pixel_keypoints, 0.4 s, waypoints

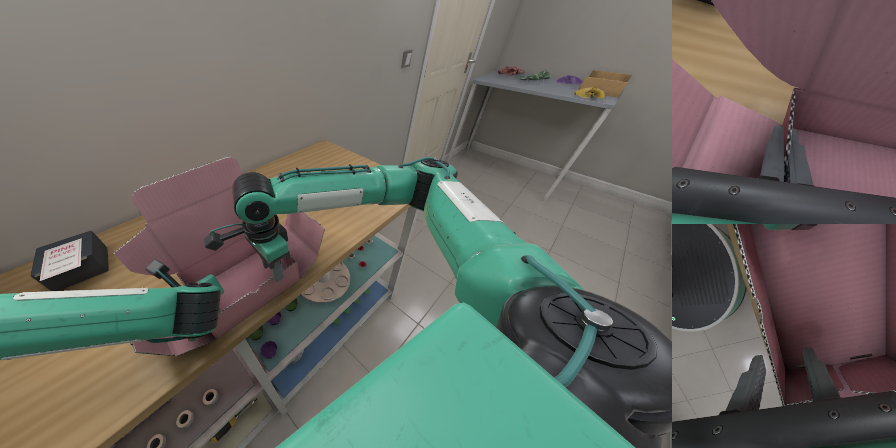R -149 106 584, -2 74 68, -66 -52 55, 40. L -350 163 594, -54 9 83, 71 -49 51, 2. Base. Head -34 43. Camera 567, 0 -73 -68

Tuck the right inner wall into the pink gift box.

R441451471449530457446504479 L358617507357598501350604507 B500500500
